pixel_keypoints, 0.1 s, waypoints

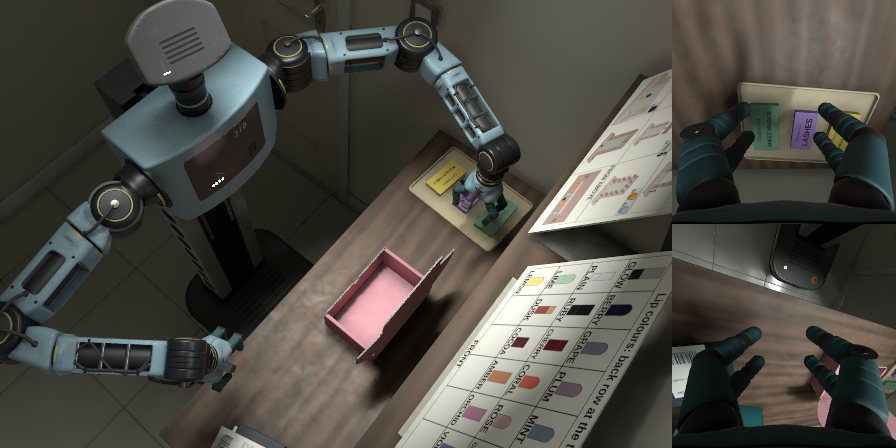R -229 278 1140, 11 23 97, 35 -92 18, 45, tips 19 -31 131, 19 31 131, -19 31 131, -19 -31 131. L 344 -44 1361, 0 47 88, -76 -58 31, 69, tips 19 43 131, 19 -42 131, -19 -43 131, -19 43 131. Base. Camera 2151, -1 -46 -89

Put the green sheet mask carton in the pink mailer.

R370699500382724499396674501i500500500m500500500r500500500 L674422518646445518678479515t500500500i500499500m500500500r500500500 B499500500
